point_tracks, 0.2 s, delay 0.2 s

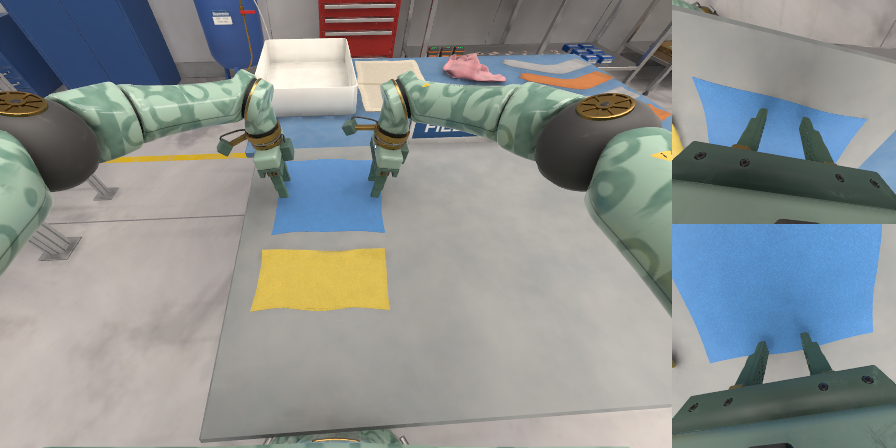R 93 -96 639, -13 62 78, -2 -78 62, 46. L -123 -94 632, 13 61 78, -3 -79 62, 46. Base. Head 0 52. Camera 467, 0 -62 -78
0: (387.4, 140.6, 0.546)
1: (375.0, 193.0, 0.618)
2: (371.9, 174.1, 0.659)
10: (266.5, 140.7, 0.538)
11: (284.5, 174.3, 0.652)
12: (282.0, 193.4, 0.611)
base: (0.000, 0.000, 0.000)
head: (0.000, 0.900)

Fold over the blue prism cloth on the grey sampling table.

0: (386.0, 145.1, 0.556)
1: (374.3, 196.2, 0.628)
2: (371.5, 177.4, 0.669)
10: (268.4, 145.1, 0.548)
11: (285.7, 177.3, 0.662)
12: (283.4, 196.4, 0.621)
